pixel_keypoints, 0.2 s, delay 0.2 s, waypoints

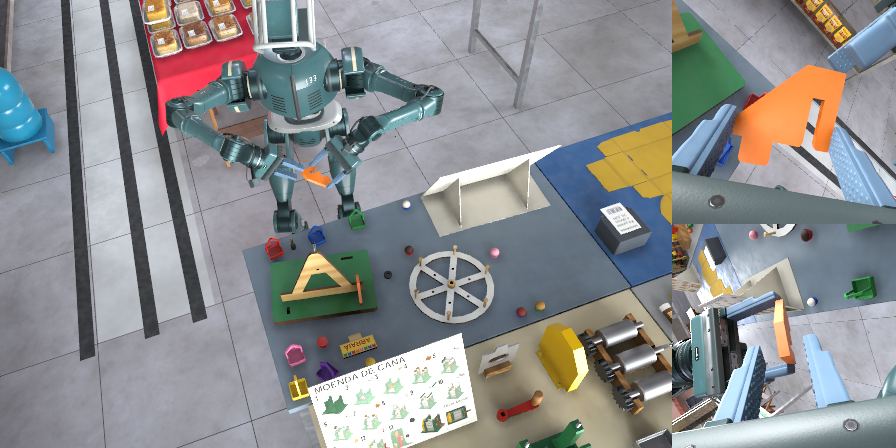R -120 -157 1710, 84 26 48, -54 55 64, 33. L -44 -153 1750, -70 62 34, -61 -78 15, 76. Base. Camera 1631, -9 -60 -79

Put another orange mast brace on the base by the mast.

R432407506471416506462432506 L512386500477409500493441501 B500500500
